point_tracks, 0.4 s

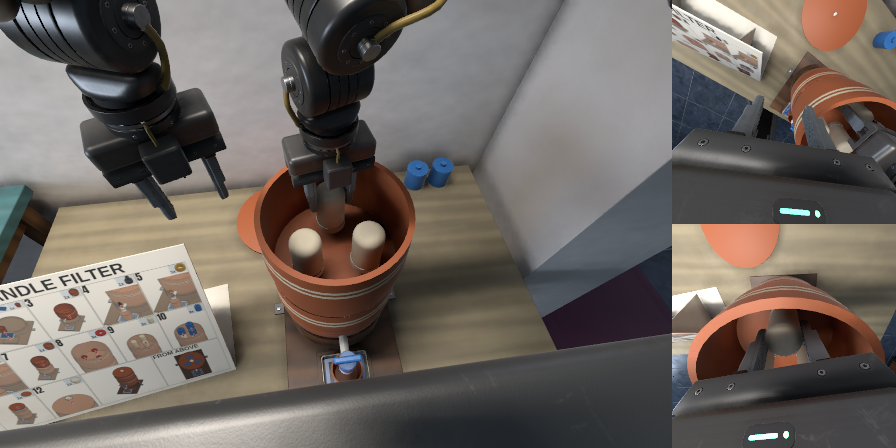R -9 -39 498, 0 54 84, 95 -27 17, 44. L -172 -32 395, 0 54 84, 88 -41 26, 54. Base. Head -7 57. Camera 717, 0 -54 -84
0: (327.9, 138.0, 0.397)
1: (309.2, 202.8, 0.493)
2: (349.0, 192.1, 0.504)
10: (144.6, 115.5, 0.294)
11: (223.0, 184.9, 0.404)
12: (162.5, 208.4, 0.385)
base: (0.000, 0.000, 0.000)
head: (-0.131, 1.000)

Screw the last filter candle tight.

0: (327.6, 137.5, 0.398)
1: (314.3, 188.0, 0.508)
2: (344.5, 206.1, 0.490)
10: (145.0, 115.5, 0.295)
11: (223.1, 184.9, 0.405)
12: (162.7, 208.3, 0.386)
base: (0.000, 0.000, 0.001)
